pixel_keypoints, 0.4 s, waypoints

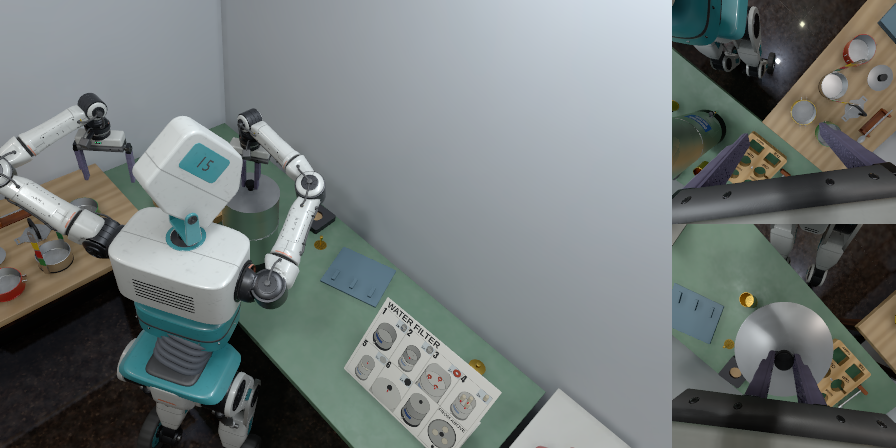R -289 -137 1807, -11 68 72, -98 -20 3, 32. L -708 -149 1676, -11 69 72, -99 -4 -12, 128. Base. Camera 1586, 11 -69 -72

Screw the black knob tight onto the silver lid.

R414398501417445495412433507 L267383500250426500299429500 B500500500
